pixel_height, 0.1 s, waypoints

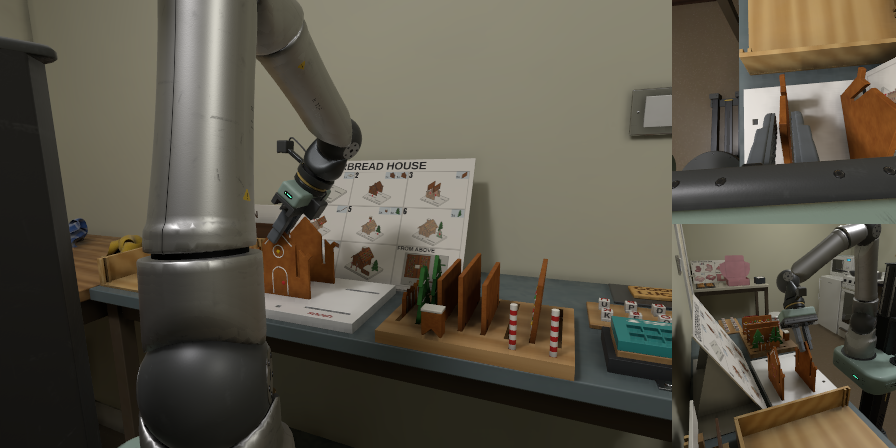R -117 160 805, -55 78 28, 46 1 89, 14. Base. Camera 299, -1 18 98, 100 4 0

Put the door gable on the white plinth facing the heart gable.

R277233139500500499500
